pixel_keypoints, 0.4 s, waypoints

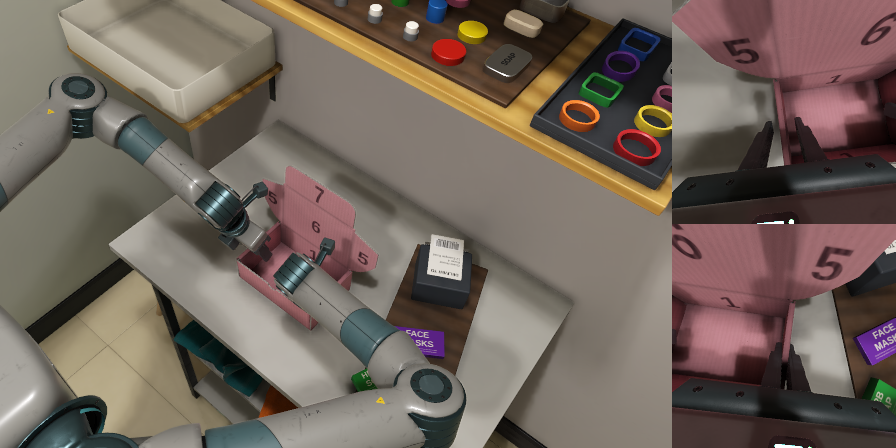R -14 175 1279, 21 31 93, 78 52 -35, 8. L -180 60 1338, 17 37 91, 78 51 -35, 41. Base. Camera 1142, 6 -62 -78

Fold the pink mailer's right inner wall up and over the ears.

R480600500489611499496619501 L429460465463534439417492471 B500500500
